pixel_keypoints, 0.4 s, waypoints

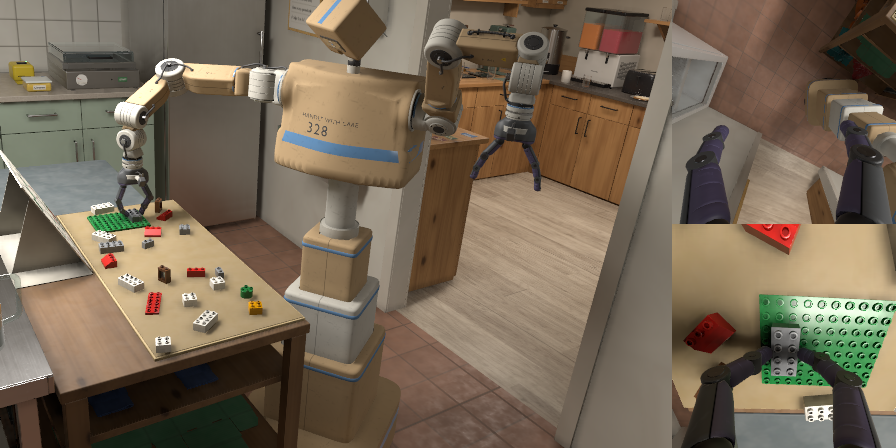R -630 -39 2001, -9 92 39, -83 15 -54, 28, tips 0 -22 145, 0 23 146. L 400 -106 1508, -9 92 39, -93 -22 30, 126, tips 0 75 146, 0 -74 147. Base. Camera 831, 9 -92 -38

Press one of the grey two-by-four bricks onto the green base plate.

R296418491308470494287475488t500492501i500507501 L677357500 B500500500
